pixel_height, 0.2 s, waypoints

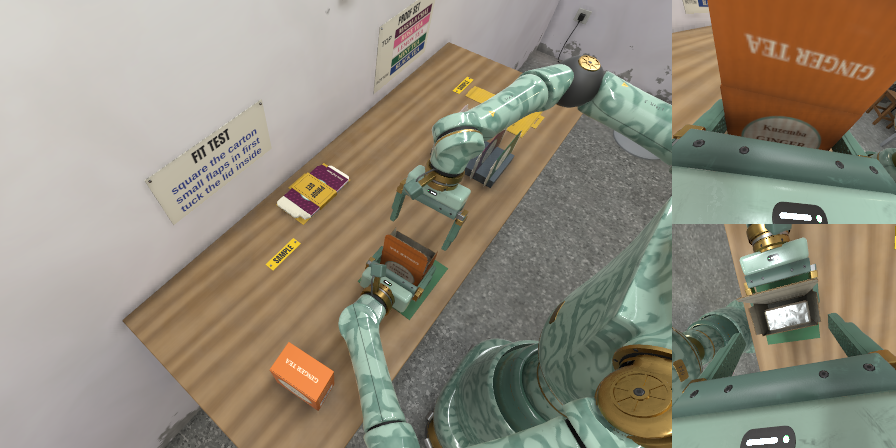R 170 660 424, -16 95 -25, -80 2 60, 110. L 164 776 417, 58 18 79, 81 -1 -59, 103. Base. Camera 847, 0 83 55, 100 0 0

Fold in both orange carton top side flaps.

R419228187500499502500 L408258071500500500496 B500500500
